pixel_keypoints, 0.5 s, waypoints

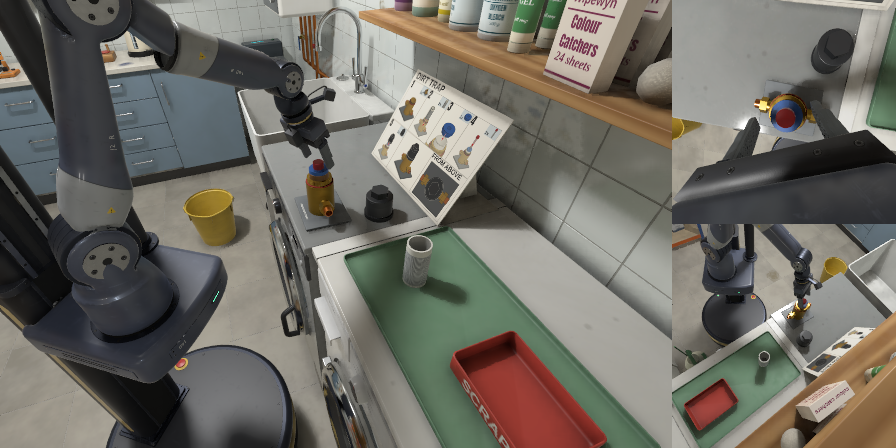R -46 -166 876, 28 57 77, 70 43 -57, 75. Base. Camera 1448, -4 -77 -64

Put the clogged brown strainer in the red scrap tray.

R466364527471409521494426528 B500500500
